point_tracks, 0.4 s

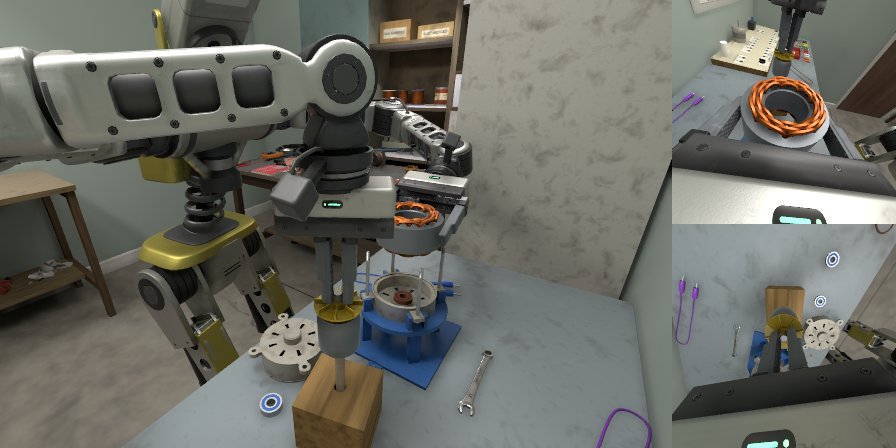R 2 71 355, 2 92 39, -99 -2 12, 11. L 117 5 521, -55 62 -55, -80 -22 55, 102. Base. Camera 426, -2 -92 -39
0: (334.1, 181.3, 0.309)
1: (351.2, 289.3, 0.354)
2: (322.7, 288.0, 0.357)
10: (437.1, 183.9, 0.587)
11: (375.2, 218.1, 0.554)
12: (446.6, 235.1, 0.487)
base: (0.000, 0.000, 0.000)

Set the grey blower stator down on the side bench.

0: (333.5, 178.8, 0.309)
1: (345.6, 287.0, 0.354)
2: (327.2, 286.2, 0.357)
10: (429.2, 161.9, 0.640)
11: (378.6, 193.5, 0.594)
12: (441.0, 203.0, 0.540)
